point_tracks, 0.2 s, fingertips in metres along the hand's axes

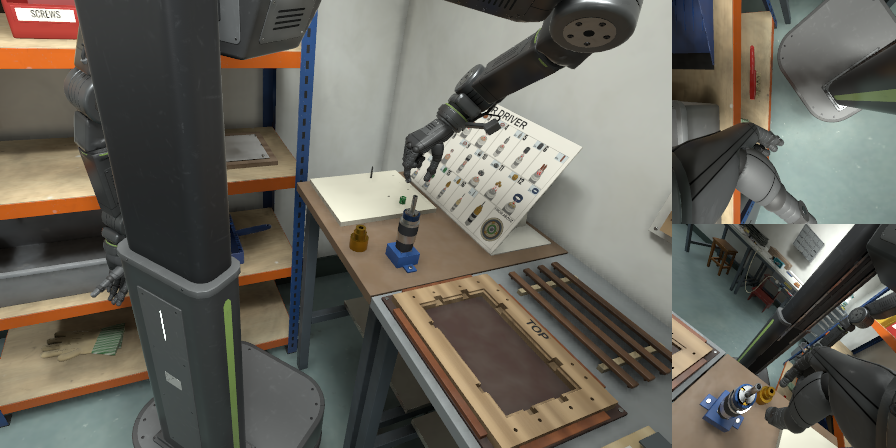R 168 -96 862, -10 83 55, -94 9 -32, 17, tips 13 19 105, 13 60 105, 6 37 62, -8 34 55, -18 33 50. L -547 176 1008, -41 86 -31, -4 -36 -93, 81, tips 13 10 103, 18 -89 104, 3 -90 105, -11 -90 102, -24 -88 86. Base. Camera 1375, 9 -83 -55
0: (430.4, 119.2, 0.797)
1: (425.0, 175.4, 0.868)
2: (409.0, 176.4, 0.856)
3 thumb: (0.013, 0.019, 0.105)
4 index: (0.013, 0.060, 0.105)
5 middle: (0.006, 0.037, 0.062)
6 ring: (-0.008, 0.034, 0.055)
7 little: (-0.018, 0.033, 0.050)
10: (134.0, 252.5, 1.045)
11: (93.9, 292.4, 0.961)
12: (117.1, 300.7, 1.055)
13 thumb: (0.013, 0.010, 0.103)
14 index: (0.018, -0.089, 0.104)
15 middle: (0.003, -0.090, 0.105)
16 ring: (-0.011, -0.090, 0.102)
17 little: (-0.024, -0.088, 0.086)
base: (0.000, 0.000, 0.000)

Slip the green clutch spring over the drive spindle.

0: (428.0, 114.4, 0.845)
1: (423.4, 168.2, 0.916)
2: (407.6, 168.6, 0.906)
3 thumb: (0.013, 0.019, 0.104)
5 middle: (0.005, 0.037, 0.062)
7 little: (-0.018, 0.033, 0.049)
10: (134.1, 252.5, 1.045)
11: (94.0, 292.4, 0.961)
12: (117.2, 300.6, 1.055)
